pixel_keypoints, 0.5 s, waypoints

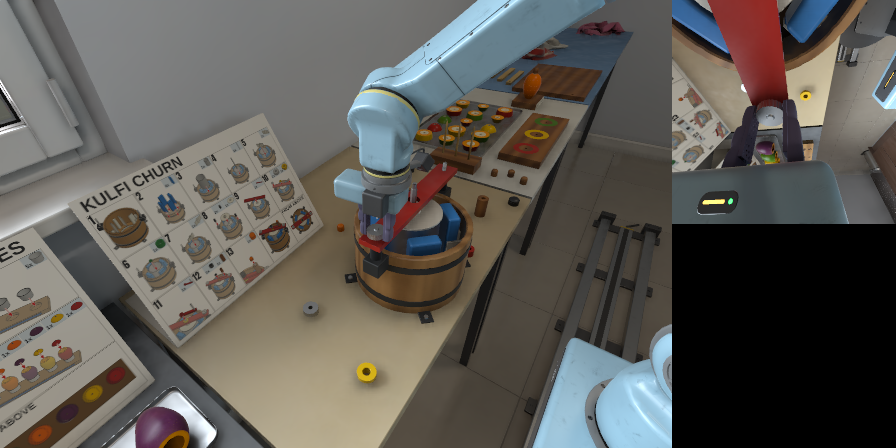R 76 12 564, 6 78 62, 84 29 -45, 28. Base. Camera 564, -6 -78 -62

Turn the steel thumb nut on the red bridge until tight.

R540414492539504501540528484 B500500500
